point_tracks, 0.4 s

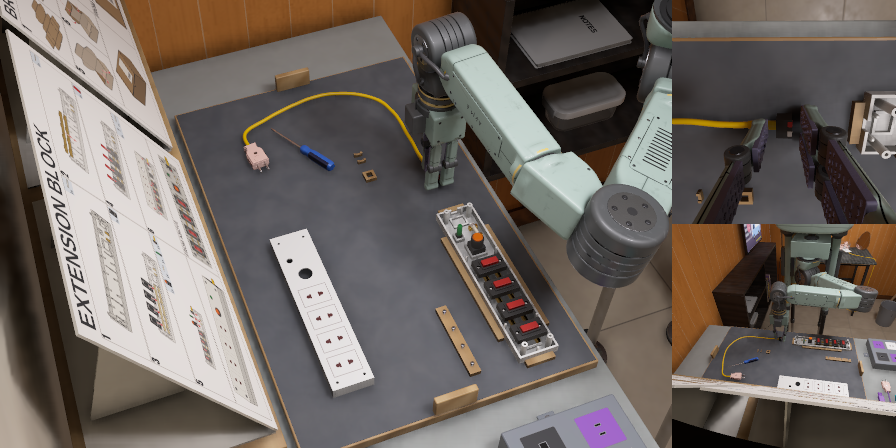R 152 -86 1480, 2 65 76, 33 71 -62, 28. Base. Camera 1124, -2 -65 -76
0: (437.4, 110.0, 1.389)
1: (426.9, 156.9, 1.495)
2: (439.2, 177.9, 1.465)
base: (0.000, 0.000, 0.000)

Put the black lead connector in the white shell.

0: (438.1, 110.1, 1.389)
1: (431.0, 163.1, 1.486)
2: (436.2, 171.9, 1.474)
